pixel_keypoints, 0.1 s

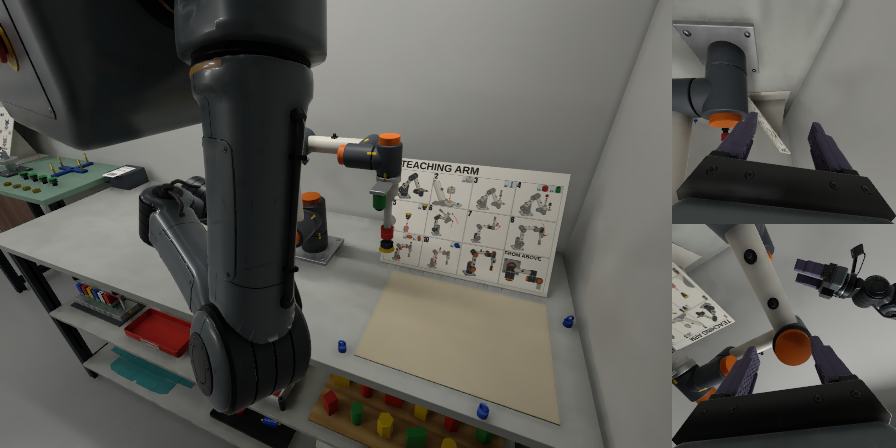R -141 -126 742, 41 -41 81, -89 -39 25, 72. L -115 -175 1035, 78 60 20, 38 -70 61, 72. Base. Camera 585, -5 -86 -51

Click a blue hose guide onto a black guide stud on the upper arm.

R409457475456452492434437485 L431378500 B500500500
